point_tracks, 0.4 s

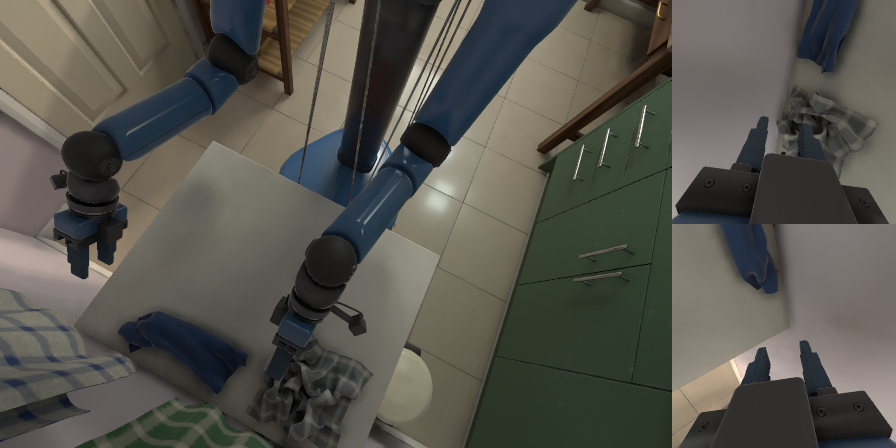R -459 74 579, -37 81 46, -25 39 -89, 41. L -96 239 539, -40 83 39, 23 -32 92, 40. Base. Camera 1521, 8 -30 -95
0: (92.4, 209.9, 0.524)
1: (106.8, 254.7, 0.606)
2: (76.1, 270.8, 0.553)
10: (305.0, 309.8, 0.493)
11: (286.8, 347.1, 0.567)
12: (273.4, 372.1, 0.512)
base: (0.000, 0.000, 0.000)

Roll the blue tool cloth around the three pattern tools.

0: (95.7, 219.2, 0.526)
1: (110.7, 264.8, 0.603)
2: (88.8, 277.7, 0.565)
10: (296.2, 314.1, 0.498)
11: (275.3, 350.2, 0.568)
12: (264.6, 369.2, 0.527)
